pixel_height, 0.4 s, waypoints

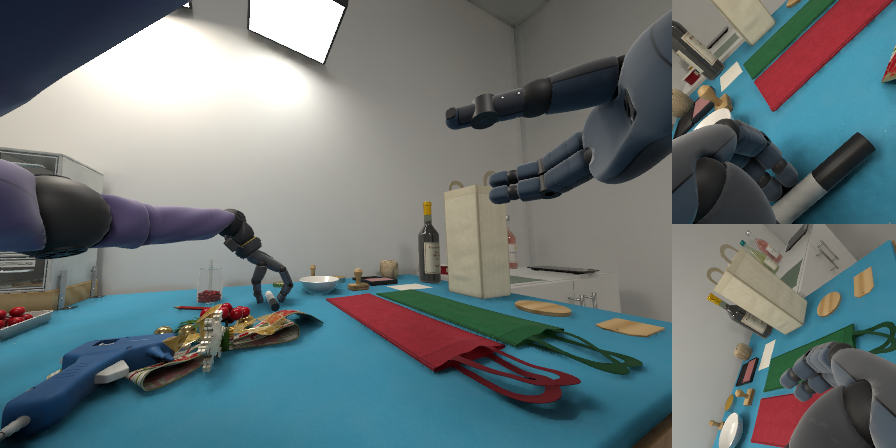R 136 -78 196, -64 7 77, 72 40 57, 83, tips 17 -11 104, 26 92 107, 7 92 107. L -159 130 559, -1 100 -1, -92 -1 -38, 32, tips 16 -16 106, 26 -64 107, 7 -64 107. Camera 146, 0 -8 100, 100 0 0

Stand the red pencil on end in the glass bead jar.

R486154224500500500500 L270295016500500500495t500495500i500505500m500505500
